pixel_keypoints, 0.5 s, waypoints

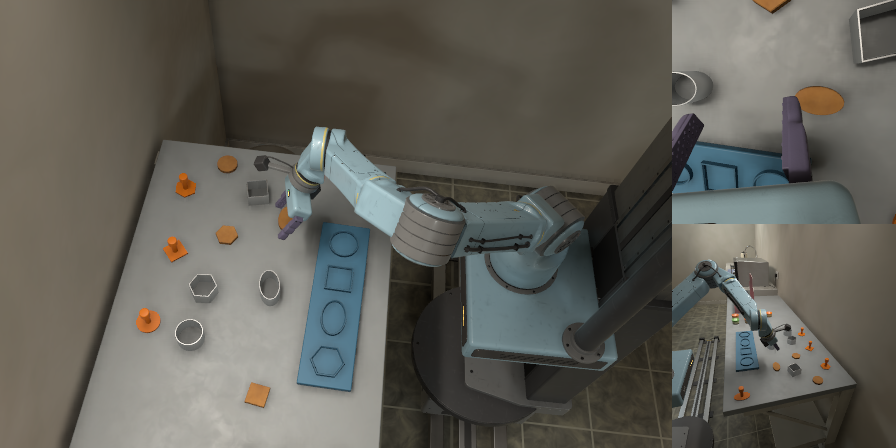R -118 -41 1395, -53 54 65, -12 -81 58, 72. Base. Camera 1276, 6 -52 -85

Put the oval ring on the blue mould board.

R463480458434553461427496456
